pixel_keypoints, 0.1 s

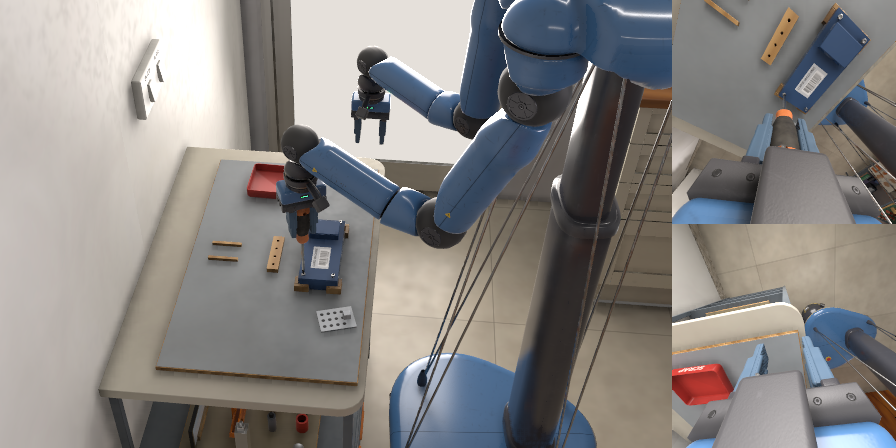R 87 -222 2285, 0 74 67, 99 7 -7, 50. L -71 8 1897, 0 74 67, 95 -21 24, 33. Base. Camera 1468, 0 -74 -67

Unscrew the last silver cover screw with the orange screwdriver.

R534311500 L464440501469502500463509501 B500500500
